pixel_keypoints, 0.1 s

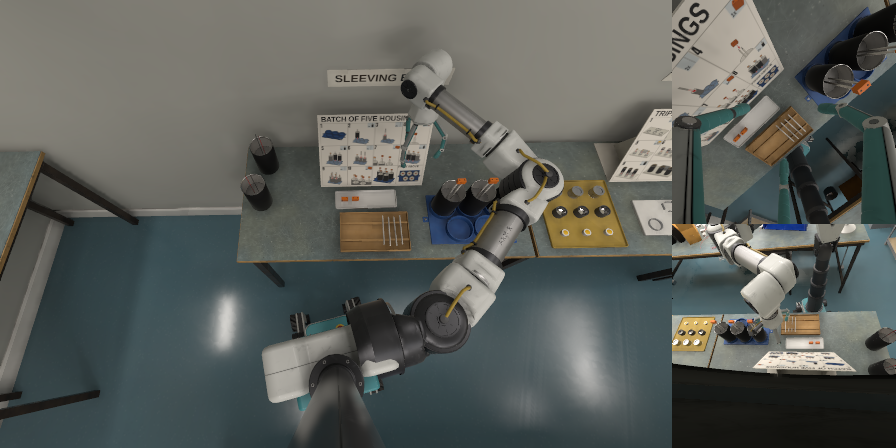R 263 -234 1026, 7 53 84, 30 79 -53, 116, tips 0 -65 199, 56 32 199, -55 32 199. Base. Camera 1158, -1 -36 -93

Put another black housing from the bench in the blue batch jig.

R585350500569373502588417497t500500500i500500500m500500500 B509554552
